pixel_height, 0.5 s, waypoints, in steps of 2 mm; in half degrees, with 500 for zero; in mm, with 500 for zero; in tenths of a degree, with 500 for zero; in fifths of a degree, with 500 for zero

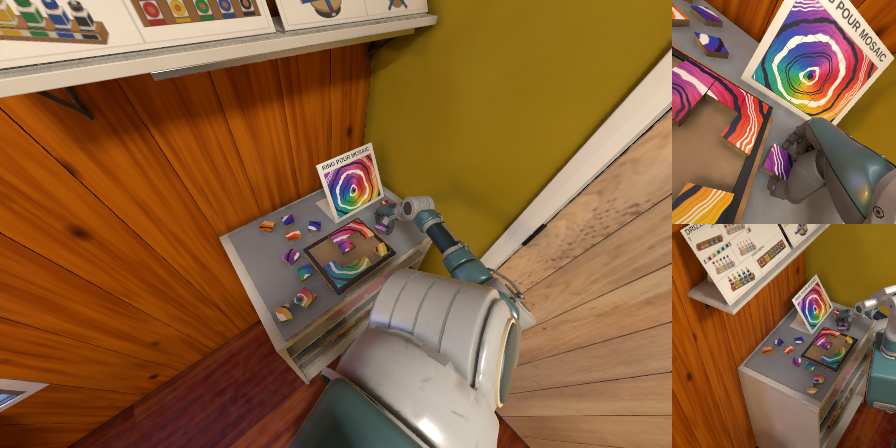R 180 670 564, -1 100 1, -47 -2 88, 31, tips 15 15 124, 15 79 126, 7 43 74, -10 40 66, -21 39 60. Base. Head -53 49. Camera 1557, 0 76 65, 100 0 0

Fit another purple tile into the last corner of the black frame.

R382226444500500500490t500507500i500491500m500500500r500500499l500500500 B500500500 E500499
